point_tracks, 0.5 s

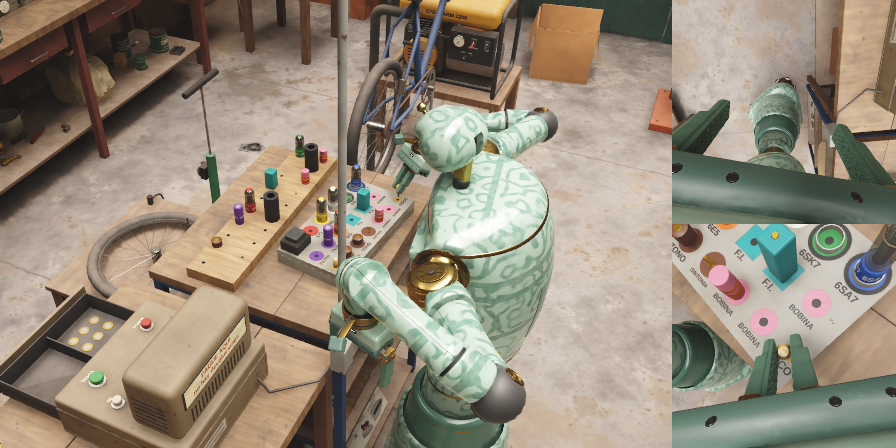R 185 -109 2163, -48 81 34, -46 -56 69, 15. L 45 255 1352, 0 77 64, -72 -44 53, 110. Base. Camera 1390, 0 -77 -64
0: (418.8, 151.9, 2.123)
1: (400.6, 189.1, 2.151)
2: (394.6, 183.0, 2.175)
10: (360.8, 316.4, 1.275)
11: (334.2, 342.4, 1.386)
12: (386.2, 380.6, 1.317)
base: (0.000, 0.000, 0.000)

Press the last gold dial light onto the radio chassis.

0: (417.7, 159.2, 2.141)
1: (398.4, 194.7, 2.174)
2: (395.0, 191.1, 2.188)
